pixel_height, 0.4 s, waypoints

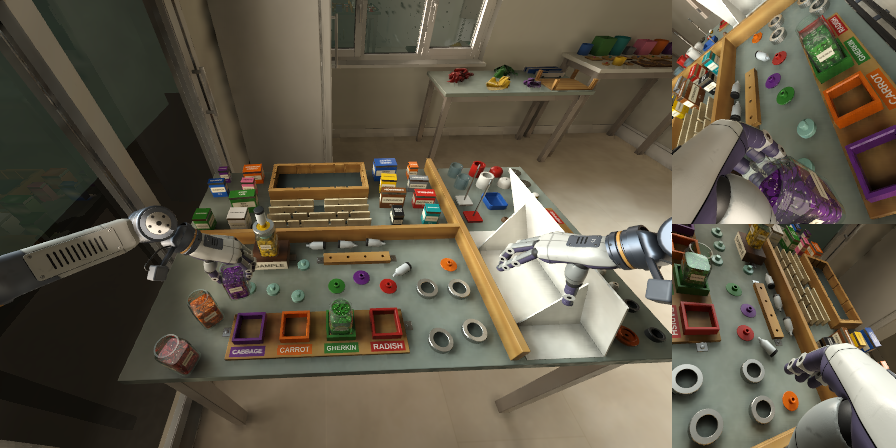R 386 455 284, 0 100 0, -73 0 68, 96, tips 15 -12 123, 21 106 124, 4 106 125, -13 107 122, -28 104 102. L -253 571 371, -1 100 0, -97 -1 -23, 50, tips 15 -14 125, 21 -79 125, 4 -79 126, -13 -76 122, -27 -73 110. Base. Camera 698, 0 72 70, 100 0 0

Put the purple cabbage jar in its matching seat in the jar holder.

R533281243t500500500r500500500 L240305126500521499485t500476496i500512498m500511498r501504499l500500500 B500500500
